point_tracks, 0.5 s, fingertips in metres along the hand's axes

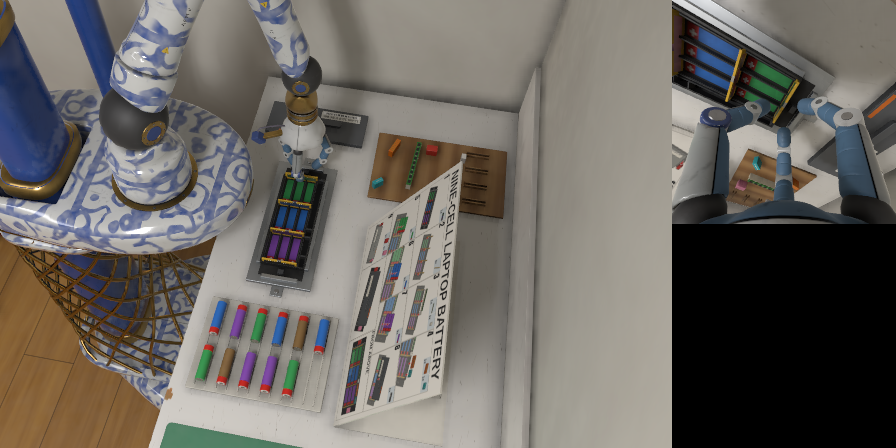R -69 -121 1442, -3 59 81, 21 -79 58, 37, tips 0 -26 146, 23 13 147, -23 13 147. Base. Camera 1213, 2 -53 -85
0: (301.6, 125.1, 1.345)
1: (299.0, 175.5, 1.425)
2: (305.3, 155.5, 1.458)
3 thumb: (0.000, -0.026, 0.146)
4 index: (0.023, 0.013, 0.147)
5 middle: (-0.023, 0.013, 0.147)
base: (0.000, 0.000, 0.000)

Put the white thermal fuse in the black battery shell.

0: (356.5, 117.1, 1.347)
1: (341.8, 164.2, 1.431)
2: (361.5, 151.0, 1.456)
3 thumb: (0.000, -0.027, 0.147)
